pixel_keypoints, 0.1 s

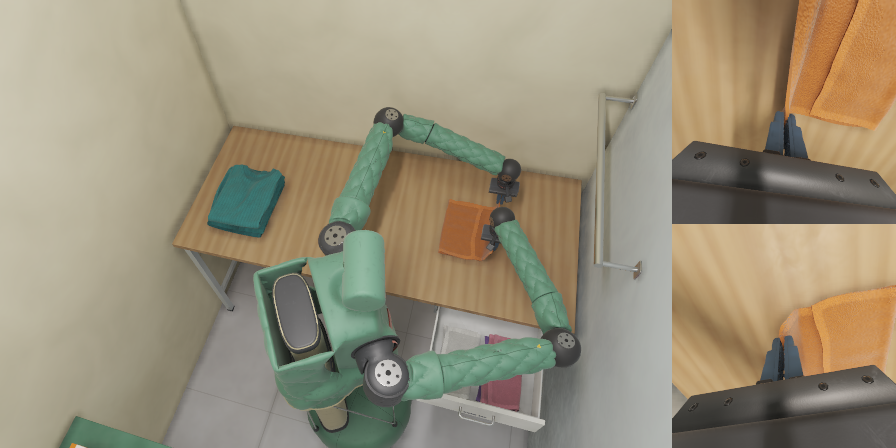R 626 92 1986, 11 53 84, -95 -19 24, 4. L 691 -98 2099, 11 53 84, -95 -19 24, 4. Base. Camera 2698, -10 -53 -84

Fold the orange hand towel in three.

R647501500646527499643526498 L655432500648456500657459497 B500500500
